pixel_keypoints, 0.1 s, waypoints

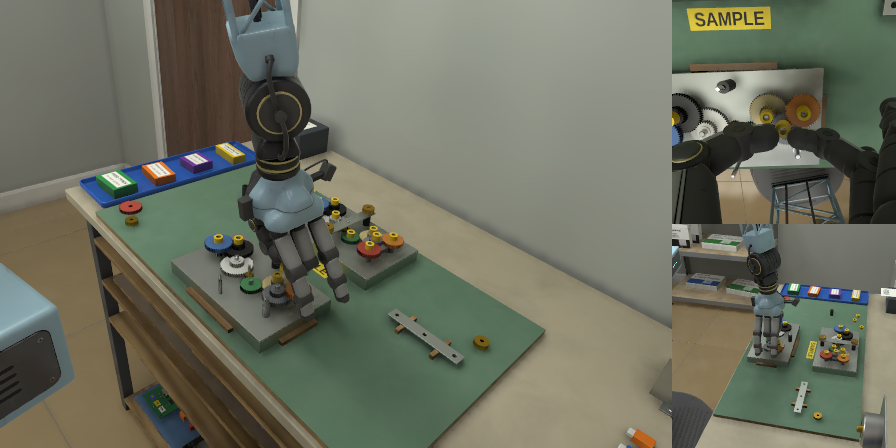R -81 65 799, -1 80 61, 64 47 -60, 7, tips 0 -17 159, 30 103 173, 0 13 160, -30 96 175. Camera 596, 10 -84 -54

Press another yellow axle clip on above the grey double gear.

R438485488439572486446583491t500507496i500500499m500491495r500498501
